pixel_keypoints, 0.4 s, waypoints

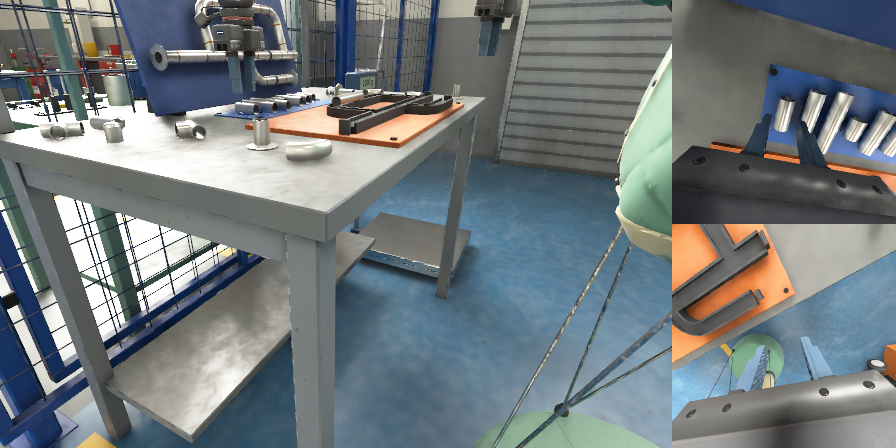R 371 -424 906, -1 90 43, 68 -31 66, 46. L -207 -310 835, 0 90 43, 47 -38 80, 34. Camera 943, 1 -90 -43

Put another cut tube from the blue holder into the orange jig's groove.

R659156499 L405236521419320519403324520
